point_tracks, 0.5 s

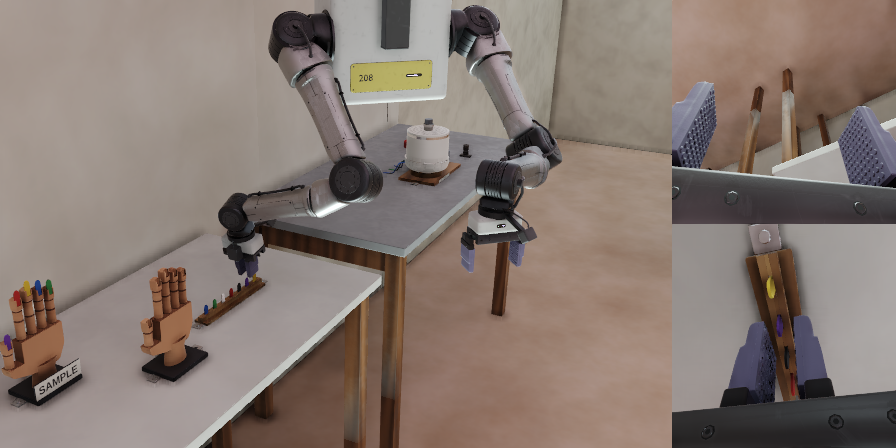R -226 115 2009, 10 84 54, 87 19 -45, 18. L 315 74 1583, 0 93 38, -96 10 -25, 94. Camera 1719, 0 -93 -38
0: (239.3, 228.8, 1.944)
1: (240.9, 266.1, 2.017)
2: (253.0, 269.3, 2.000)
10: (495.4, 204.1, 1.537)
11: (464.6, 262.6, 1.569)
12: (516.1, 256.4, 1.597)

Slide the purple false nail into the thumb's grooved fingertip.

0: (238.9, 236.9, 1.958)
1: (243.0, 274.3, 2.028)
2: (250.0, 276.1, 2.018)
10: (495.4, 204.1, 1.537)
11: (464.6, 262.6, 1.568)
12: (516.0, 256.4, 1.597)
